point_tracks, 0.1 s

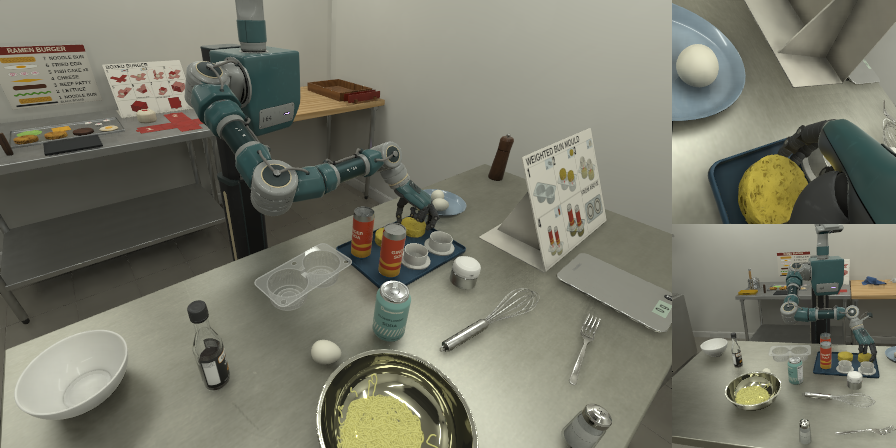R 228 -5 996, -3 84 55, 96 17 -21, 66, tips 15 7 125, 23 88 125, 6 89 125, -10 40 62, -21 39 56. Base. Camera 568, 3 -84 -55
0: (419.0, 184.6, 0.930)
1: (397.6, 218.7, 1.005)
2: (427.3, 223.7, 0.986)
3: (0.015, 0.007, 0.125)
4: (0.023, 0.088, 0.125)
5: (0.006, 0.089, 0.125)
6: (-0.010, 0.040, 0.062)
7: (-0.021, 0.039, 0.056)
base: (0.000, 0.000, 0.000)

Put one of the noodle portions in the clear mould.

0: (420.2, 179.6, 0.921)
1: (401.2, 214.8, 0.994)
2: (426.0, 218.9, 0.979)
3: (0.016, 0.024, 0.123)
4: (0.023, 0.079, 0.125)
5: (0.006, 0.080, 0.124)
6: (-0.010, 0.040, 0.059)
7: (-0.021, 0.039, 0.055)
